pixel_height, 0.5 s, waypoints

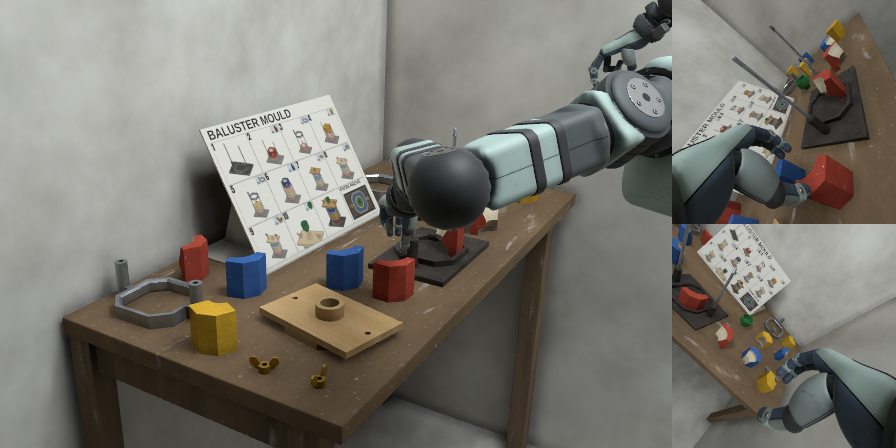R 574 276 1520, 0 100 0, -81 0 58, 43, tips 13 11 104, 20 67 105, 5 67 105, -8 34 55. L 111 483 1174, -4 98 21, 19 21 -96, 44, tips 13 -11 105, 20 -67 106, 5 -68 105, -8 -34 55. Base. Camera 598, 0 36 93, 100 0 0

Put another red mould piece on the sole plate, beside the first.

R610084322500500500501t500500500i500500500m500500500r500499499 L395265064500501498498t500498500i500501500m500501500r500500500
